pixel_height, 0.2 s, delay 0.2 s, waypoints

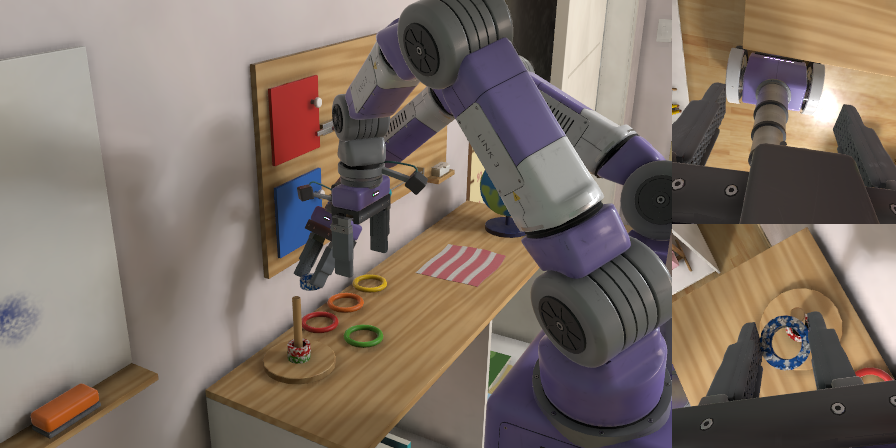R -61 596 1226, -46 81 -36, -61 0 79, 40. L 30 480 1055, 0 100 0, 55 0 83, 94. Camera 782, -1 37 93, 100 2 0

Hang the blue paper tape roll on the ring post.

R294278183500502500496 L361255302
